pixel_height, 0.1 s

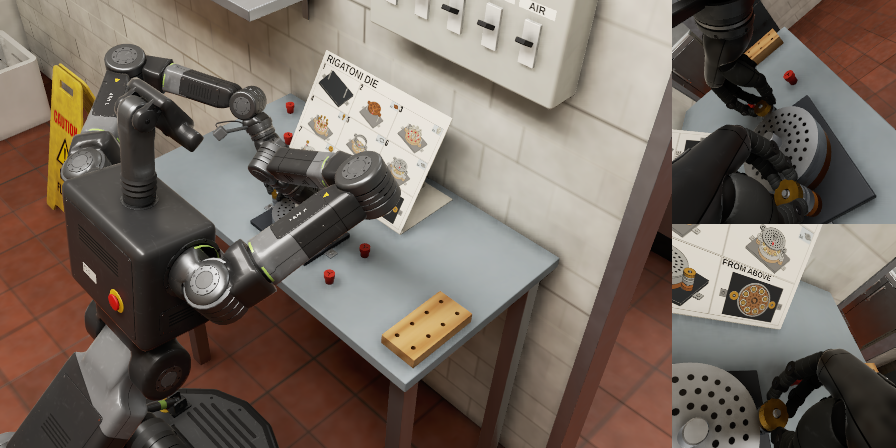R -35 1172 1296, 0 100 -1, 100 0 8, 15, tips 10 32 123, 30 64 125, 6 59 123, -10 42 56, -22 42 51. L -141 1170 1412, -1 100 -1, -70 0 71, 18, tips 21 -31 124, 24 -63 125, 4 -64 124, -10 -43 56, -22 -42 51. Base. Camera 1245, 0 67 74, 100 0 0

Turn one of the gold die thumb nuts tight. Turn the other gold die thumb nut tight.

R319222075501517501486t519539478i490475489m500488493r500500500l500500500 L277191075500501500485t490460480i497520492m501518491r500500500l501501501 B500500500
